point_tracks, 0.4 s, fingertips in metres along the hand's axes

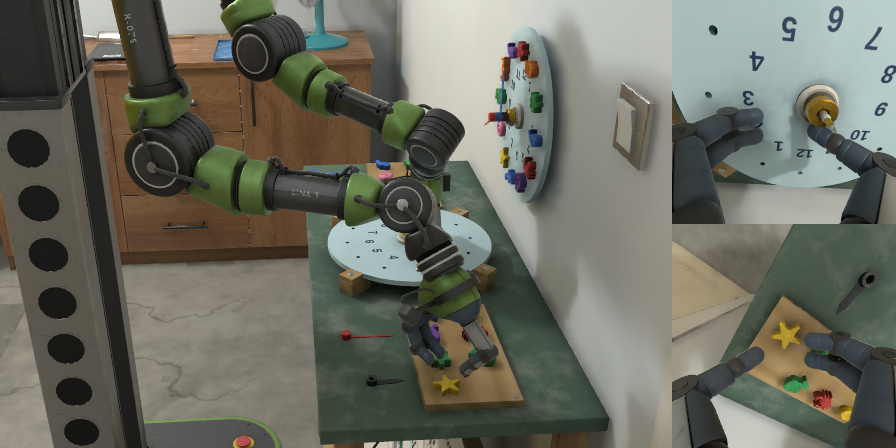R 157 199 1122, 6 92 40, -68 -25 69, 39, tips 0 -28 129, 12 27 130, -12 27 130. L 157 32 1461, 1 90 44, -6 -44 89, 43, tips 0 32 130, 12 -28 130, -12 -28 130. Base. Camera 728, -1 -90 -44
0: (448.3, 290.3, 1.075)
1: (465.3, 374.8, 1.102)
2: (432.3, 358.9, 1.142)
3 thumb: (0.000, -0.028, 0.129)
4 index: (0.012, 0.027, 0.130)
5 middle: (-0.012, 0.027, 0.130)
10: (424.9, 179.8, 1.407)
11: (419.6, 233.1, 1.489)
12: (424.9, 249.2, 1.433)
13 thumb: (0.000, 0.032, 0.130)
14 index: (0.012, -0.028, 0.130)
15 middle: (-0.012, -0.028, 0.130)
base: (0.000, 0.000, 0.000)

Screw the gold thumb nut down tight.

0: (447.9, 290.5, 1.074)
1: (465.0, 375.1, 1.102)
2: (432.0, 359.2, 1.142)
4 index: (0.012, 0.028, 0.130)
5 middle: (-0.012, 0.028, 0.130)
10: (429.6, 180.2, 1.405)
11: (424.3, 234.0, 1.485)
12: (429.5, 249.3, 1.432)
13 thumb: (0.000, 0.029, 0.129)
14 index: (0.012, -0.027, 0.130)
